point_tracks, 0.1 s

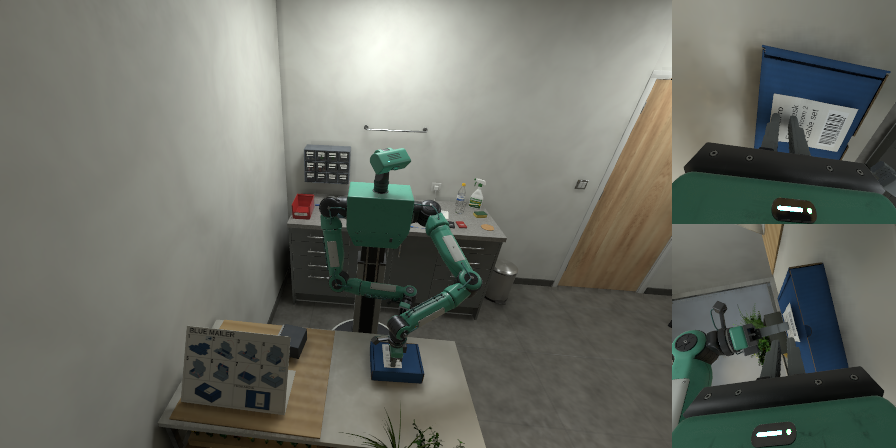R 286 494 1442, -42 65 -63, 9 72 69, 10. L 245 594 1335, -2 88 48, 5 -48 88, 14. Base. Camera 2122, 2 -87 -49
0: (403.8, 307.9, 1.518)
1: (396.7, 327.6, 1.432)
2: (396.4, 330.8, 1.453)
10: (395.0, 341.5, 1.277)
11: (391.4, 357.4, 1.350)
12: (392.2, 364.3, 1.320)
base: (0.000, 0.000, 0.000)

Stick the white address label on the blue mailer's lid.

0: (406.3, 298.2, 1.508)
1: (399.1, 318.5, 1.427)
2: (398.9, 321.4, 1.449)
10: (394.8, 341.8, 1.277)
11: (391.1, 357.6, 1.350)
12: (391.9, 364.5, 1.320)
